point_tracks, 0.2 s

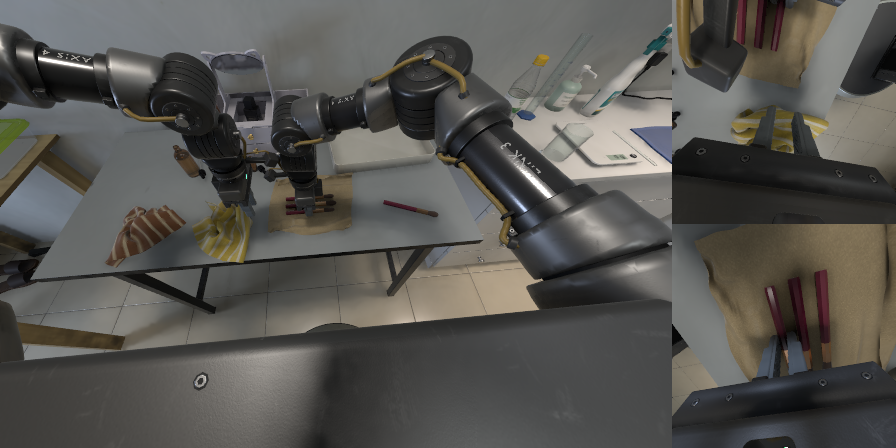R -80 -42 665, 0 53 85, -10 -85 52, 11. L -217 -44 571, -1 53 85, 10 85 -52, 24. Base. Head -5 58. Camera 558, 0 -53 -85
0: (303.0, 181.1, 0.563)
1: (308.1, 213.1, 0.657)
2: (307.8, 204.6, 0.673)
10: (231.4, 171.8, 0.469)
11: (248.7, 212.8, 0.559)
12: (250.5, 199.0, 0.582)
base: (0.000, 0.000, 0.000)
head: (-0.089, 1.011)

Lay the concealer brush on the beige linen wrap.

0: (303.0, 182.0, 0.564)
1: (308.2, 215.9, 0.654)
2: (307.7, 203.3, 0.679)
10: (231.5, 171.8, 0.468)
11: (248.8, 212.8, 0.559)
12: (250.6, 199.0, 0.582)
head: (-0.090, 1.010)
